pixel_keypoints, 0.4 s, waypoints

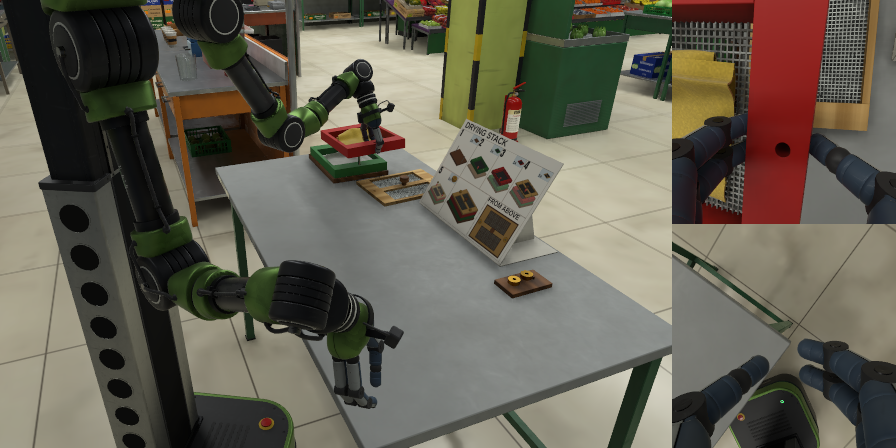R 51 249 807, 27 87 41, -46 49 -74, 22, tips 0 -20 146, 12 19 146, -12 19 147. L 125 -256 1732, 15 73 66, 36 58 -73, 39, tips 0 26 143, 12 -30 147, -12 -29 147. Base. Camera 746, -1 -89 -46

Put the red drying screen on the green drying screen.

R512649500539725502525759498t500500500i500500500m500501499 L522323556529373558523363551t500478493i500524492m500524491 B500500500
